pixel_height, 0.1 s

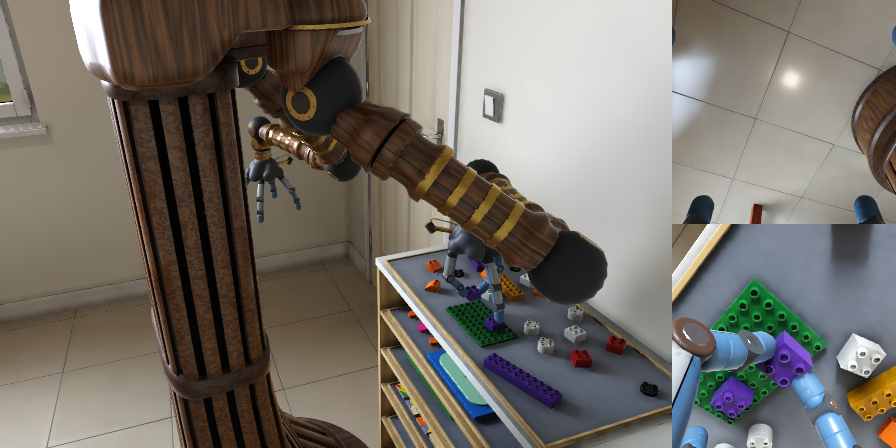R 295 701 1114, 0 100 0, 96 0 28, 25, tips 0 -22 176, 120 0 176, -1 22 176, -119 0 176. L -277 753 1806, 0 100 -1, 99 0 -11, 195, tips 0 110 179, 110 0 179, 0 -110 179, -110 0 179. Base. Camera 767, -2 42 91, 100 4 0

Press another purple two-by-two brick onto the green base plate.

R478297053499497500485t500523486i500500500m500466477r502500501 L267204015500500500500 B500500500
